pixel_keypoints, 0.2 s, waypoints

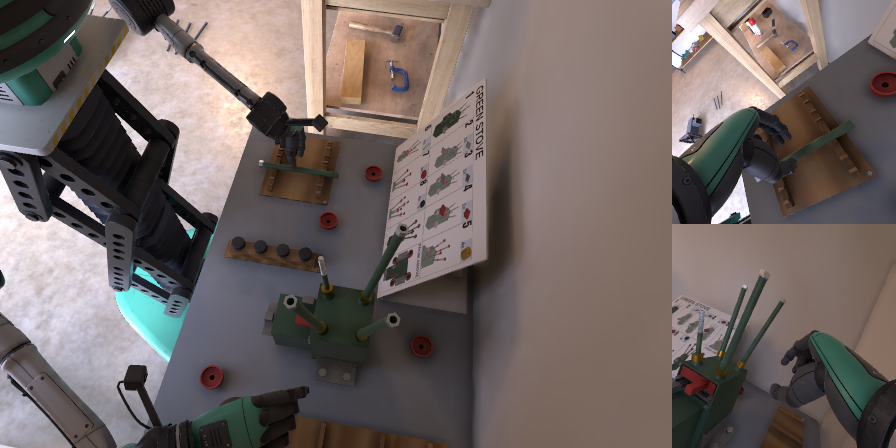R -66 243 611, 65 -2 76, 70 -37 -61, 20, tips 15 23 124, 15 71 125, 7 43 74, -10 40 66, -21 39 60. L -99 -162 1038, 2 66 75, -17 74 -65, 28, tips 15 -25 124, 24 -68 125, 7 -68 126, -10 -40 66, -22 -39 60. Base. Camera 883, 2 -49 -87

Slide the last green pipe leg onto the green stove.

R382799500444755502463749498t500500500i500500500m500500500r500500500l500500500 L455342504457411506461395501t500500500i500501500r500500500l500500500 B500500500
